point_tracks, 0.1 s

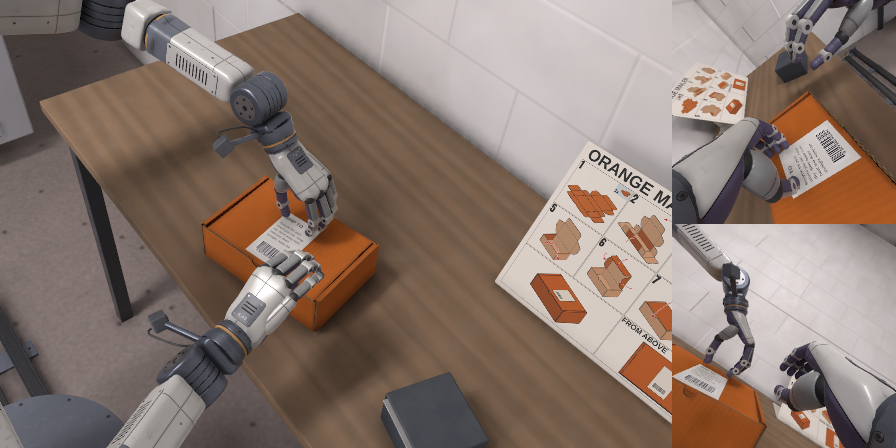R -65 84 1042, 49 -13 86, 38 -86 -35, 25, tips 15 41 124, 21 80 126, 4 80 125, -12 81 122, -27 83 109. L -65 -8 1190, -7 68 73, -78 -49 39, 44, tips 15 -17 124, 21 -76 125, 4 -76 125, -12 -76 122, -27 -79 109. Base. Camera 1798, 7 -68 -73
0: (244.1, 295.7, 0.939)
1: (286.8, 290.5, 1.050)
2: (297.4, 266.2, 1.034)
3: (0.015, 0.041, 0.124)
4: (0.021, 0.080, 0.126)
5: (0.004, 0.080, 0.125)
6: (-0.012, 0.081, 0.122)
7: (-0.027, 0.083, 0.109)
10: (299.8, 167.2, 1.103)
11: (284.1, 209.5, 1.203)
12: (311.7, 227.5, 1.178)
13: (0.015, -0.017, 0.124)
14: (0.021, -0.076, 0.125)
15: (0.004, -0.076, 0.125)
16: (-0.012, -0.076, 0.122)
17: (-0.027, -0.079, 0.109)
base: (0.000, 0.000, 0.000)

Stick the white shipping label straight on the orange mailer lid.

0: (243.9, 295.8, 0.939)
1: (286.7, 290.5, 1.050)
2: (297.3, 266.3, 1.034)
3: (0.015, 0.040, 0.124)
10: (294.4, 171.3, 1.095)
11: (279.0, 213.5, 1.195)
12: (306.9, 231.8, 1.170)
14: (0.021, -0.077, 0.126)
